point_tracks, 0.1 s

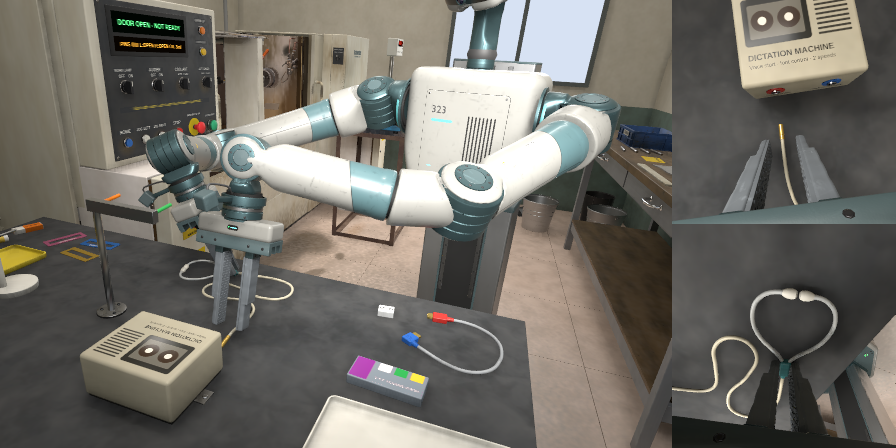R -219 91 904, 36 88 30, 8 -35 93, 13. L -170 153 706, -14 98 12, -94 -17 30, 33. Base. Camera 442, 5 -93 -36
0: (202.7, 215.7, 0.868)
1: (226.7, 270.6, 0.889)
2: (231.5, 263.5, 0.920)
10: (237.9, 244.9, 0.691)
11: (215.9, 313.7, 0.714)
12: (244.2, 321.2, 0.698)
base: (0.000, 0.000, 0.000)

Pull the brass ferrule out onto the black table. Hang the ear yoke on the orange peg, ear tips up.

0: (204.8, 201.1, 0.858)
1: (225.6, 257.3, 0.884)
2: (227.9, 253.5, 0.903)
10: (252.7, 217.9, 0.693)
11: (227.6, 287.5, 0.712)
12: (258.4, 295.1, 0.695)
